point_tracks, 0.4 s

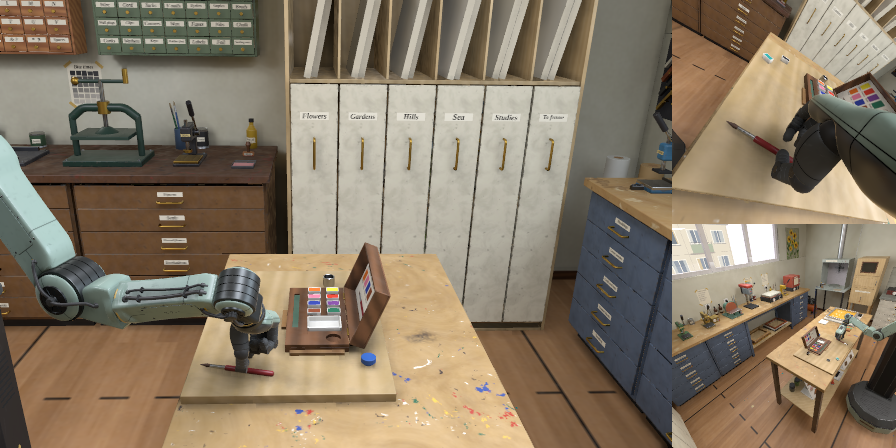R -178 285 1142, -7 93 36, 19 -34 92, 7, tips 23 38 129, 24 75 130, 8 53 89, -13 48 80. Base. Camera 713, 1 -94 -35
0: (248.7, 311.0, 1.099)
1: (245.8, 366.1, 1.129)
2: (250.2, 358.7, 1.154)
3: (0.023, 0.038, 0.129)
4: (0.024, 0.075, 0.130)
5: (0.008, 0.053, 0.089)
6: (-0.013, 0.048, 0.080)
base: (0.000, 0.000, 0.000)

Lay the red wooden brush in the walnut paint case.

0: (241.5, 315.7, 1.105)
1: (238.7, 370.4, 1.135)
2: (243.2, 362.9, 1.160)
3: (0.022, 0.038, 0.129)
5: (0.008, 0.053, 0.090)
